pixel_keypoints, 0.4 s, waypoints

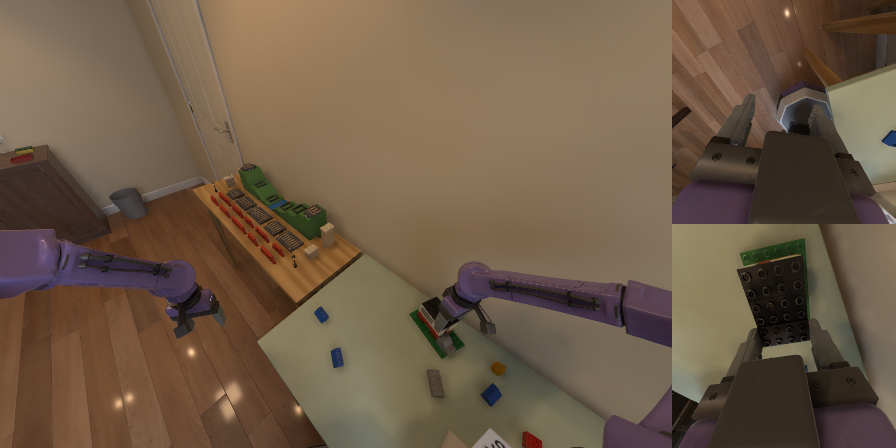R 346 294 688, 0 76 65, 91 -27 31, 63. L -369 280 638, 0 76 65, 98 -13 15, 73. Base. Camera 770, 0 -76 -65

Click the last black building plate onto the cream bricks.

R624613511600650512619636507 L352611501 B500500500
